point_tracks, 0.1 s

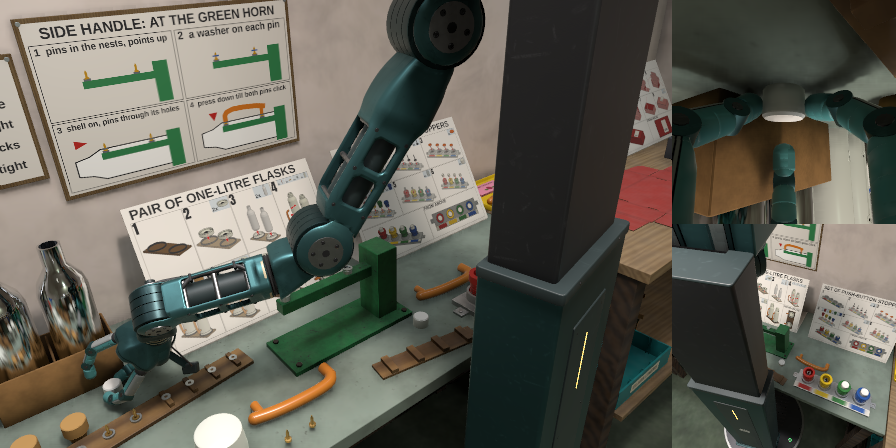R -397 275 905, -67 67 32, -36 8 -93, 39, tips 0 -26 153, 22 13 153, -27 16 152. Base. Camera 1391, -5 -90 -44
0: (145.9, 339.2, 0.866)
1: (120.7, 374.3, 0.932)
2: (94.6, 386.7, 0.877)
3: (0.000, -0.026, 0.153)
4: (0.022, 0.013, 0.153)
5: (-0.027, 0.016, 0.152)
base: (0.000, 0.000, 0.000)

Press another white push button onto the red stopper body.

0: (145.8, 339.1, 0.866)
1: (119.8, 374.7, 0.930)
2: (95.6, 386.2, 0.879)
3: (0.000, -0.024, 0.153)
4: (0.018, 0.011, 0.152)
